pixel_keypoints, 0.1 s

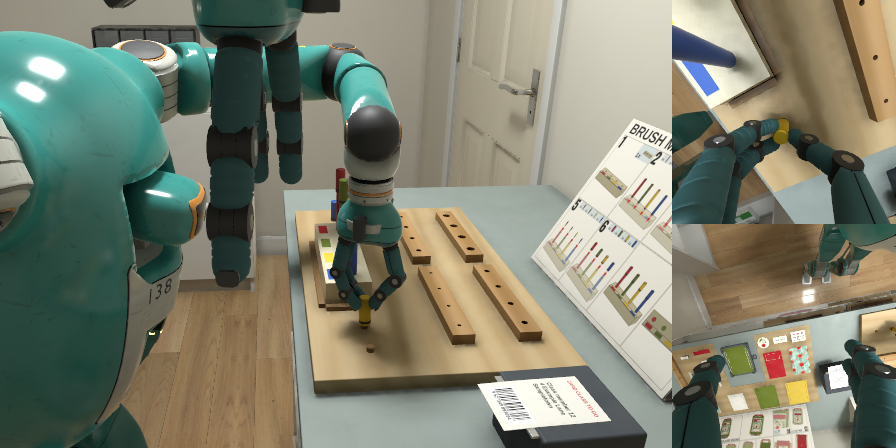R -45 -15 356, -1 93 38, 4 -37 93, 126, tips 0 -75 146, 12 74 147, -12 74 147. L 43 103 878, -1 93 37, 91 16 -38, 7, tips 0 12 145, 12 -13 146, -12 -11 147. Base. Camera 493, 1 -93 -37

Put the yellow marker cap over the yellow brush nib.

R412131500 L533466490537589492524585489t500495498i500505498m500505498 B500500500
